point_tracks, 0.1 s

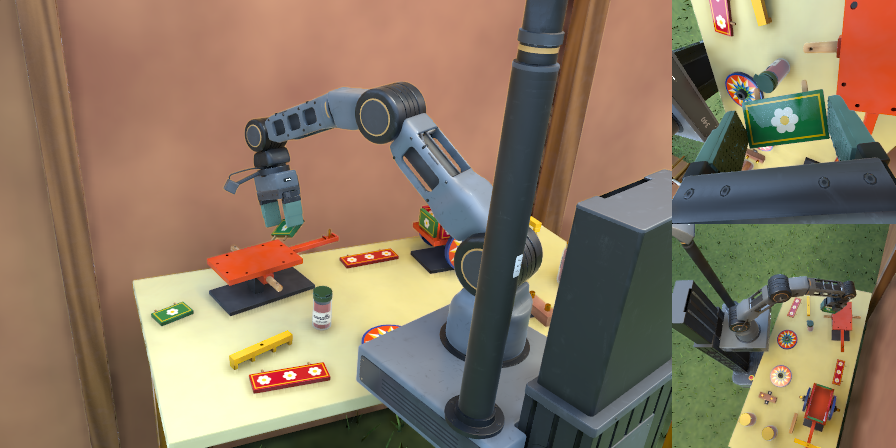R -114 -8 1388, 18 98 12, -58 1 82, 79. Base. Camera 1585, 4 -90 -44
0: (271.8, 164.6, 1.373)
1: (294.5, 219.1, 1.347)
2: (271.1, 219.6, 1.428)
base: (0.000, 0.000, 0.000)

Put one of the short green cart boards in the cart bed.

0: (250.6, 172.9, 1.367)
1: (282.3, 223.9, 1.368)
2: (260.8, 222.2, 1.439)
